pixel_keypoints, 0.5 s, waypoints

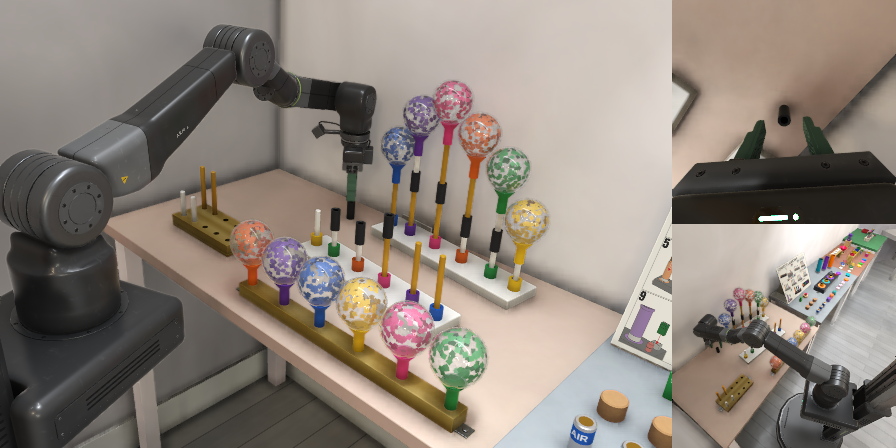R 38 -79 1527, -5 90 44, 7 -43 90, 50. Base. Camera 661, 4 -90 -43

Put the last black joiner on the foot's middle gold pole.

R516406514 B500500500
